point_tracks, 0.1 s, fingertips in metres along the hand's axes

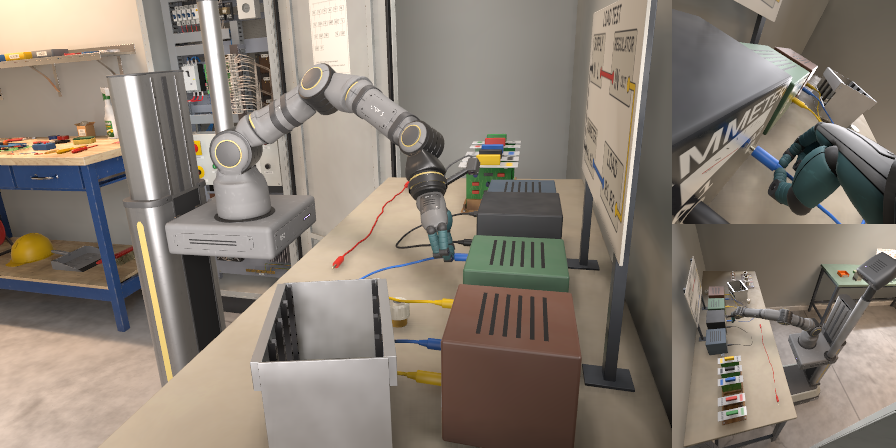R 188 60 846, 33 92 19, -34 31 -89, 0, tips 14 31 91, 16 45 93, 6 37 59. Base. Camera 372, -7 -95 -31
0: (427.9, 191.0, 0.822)
1: (450.6, 257.1, 0.855)
2: (448.9, 261.6, 0.837)
3 thumb: (0.014, 0.031, 0.091)
4 index: (0.016, 0.045, 0.093)
5 middle: (0.006, 0.037, 0.059)
base: (0.000, 0.000, 0.000)

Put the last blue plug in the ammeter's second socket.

0: (435.0, 190.7, 0.820)
1: (457.7, 256.9, 0.852)
2: (456.1, 261.6, 0.834)
3 thumb: (0.018, 0.054, 0.073)
4 index: (0.022, 0.023, 0.073)
5 middle: (0.006, 0.037, 0.056)
